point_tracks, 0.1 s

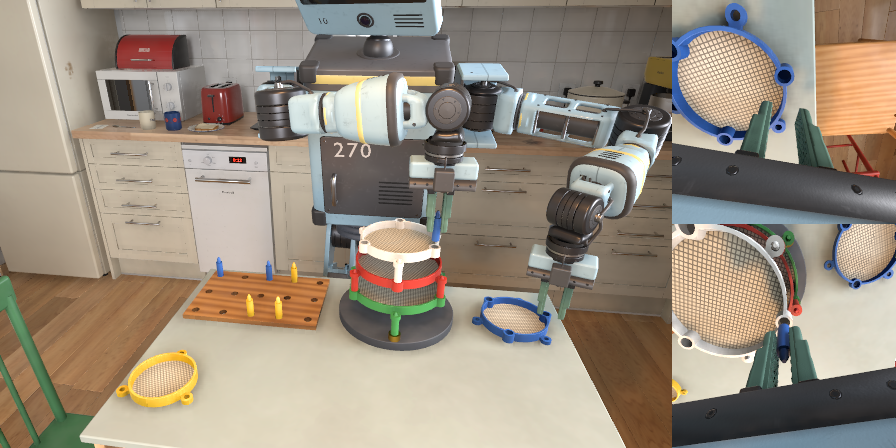R 182 1 808, 0 91 41, 99 5 -12, 13. L 419 166 871, 0 91 41, 88 19 -43, 26. Base. Camera 673, 0 -91 -41
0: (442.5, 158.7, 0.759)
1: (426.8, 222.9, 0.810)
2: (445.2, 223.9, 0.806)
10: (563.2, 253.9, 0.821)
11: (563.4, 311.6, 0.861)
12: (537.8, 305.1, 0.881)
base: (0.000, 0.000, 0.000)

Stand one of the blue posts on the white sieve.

0: (442.4, 159.6, 0.760)
1: (430.1, 223.8, 0.810)
2: (441.6, 224.4, 0.807)
10: (563.0, 253.9, 0.821)
11: (563.2, 311.6, 0.861)
12: (537.6, 305.1, 0.881)
